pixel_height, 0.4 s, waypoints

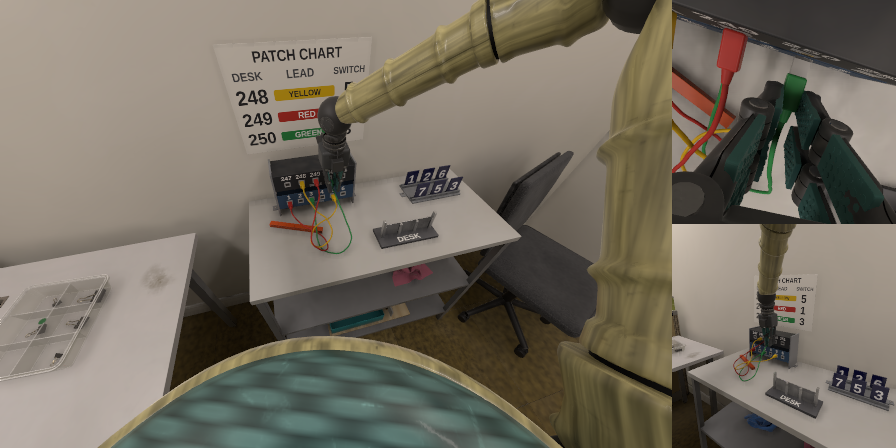R -11 456 603, -4 99 15, 96 0 26, 13. Camera 611, 0 73 68, 100 0 0

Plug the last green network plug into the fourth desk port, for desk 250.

R331181154501501501487
